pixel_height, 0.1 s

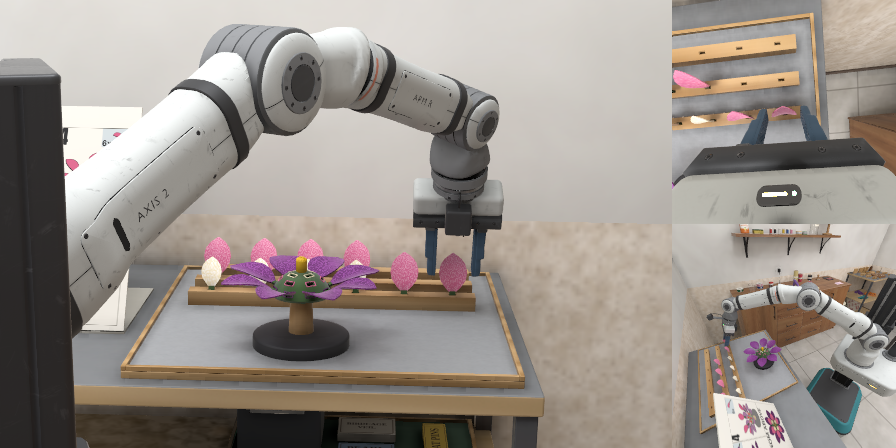R 160 395 1420, 2 93 36, 100 0 -6, 46. Camera 464, 0 23 97, 100 -1 0

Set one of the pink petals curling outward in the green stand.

R452265069500500500485
